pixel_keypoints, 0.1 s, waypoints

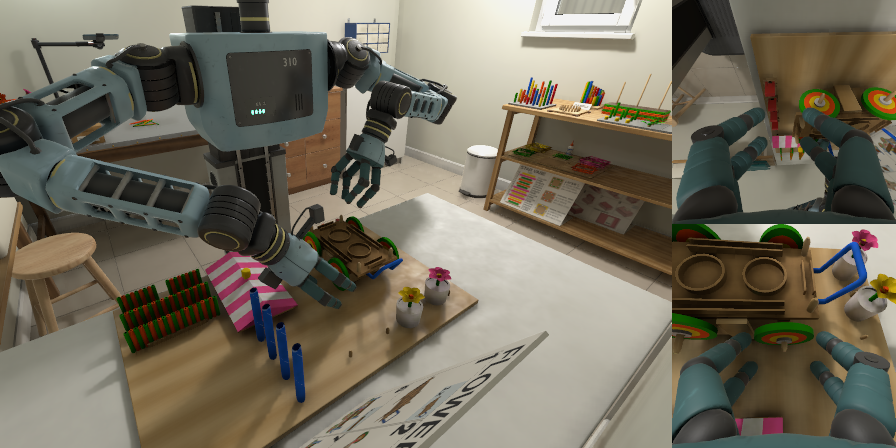R -12 102 589, 57 49 65, 56 35 -75, 67, tips 18 -42 131, 19 41 131, -19 38 130, -19 -39 131. L 26 -63 745, -41 90 13, 58 37 -73, 38, tips 19 27 131, 19 -27 131, -19 -27 131, -19 27 131. Base. Camera 429, 0 -86 -51

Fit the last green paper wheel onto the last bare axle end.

R442543493477572492502605498t500501500i500500500m500502500r500498500 L534380500518461503504451497t500500500i500500500m500500500r500499500 B500500500
